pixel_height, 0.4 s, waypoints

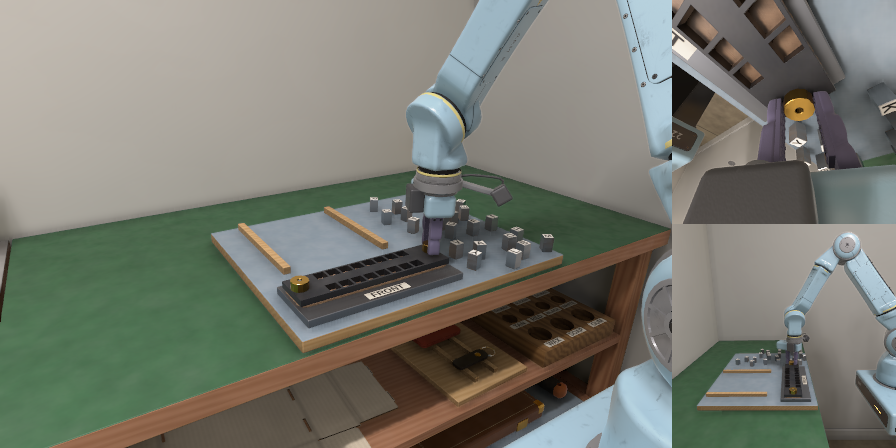R 147 301 665, 0 100 0, -8 0 100, 25. Camera 363, 0 37 93, 100 0 0

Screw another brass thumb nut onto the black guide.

R424244061500609500494
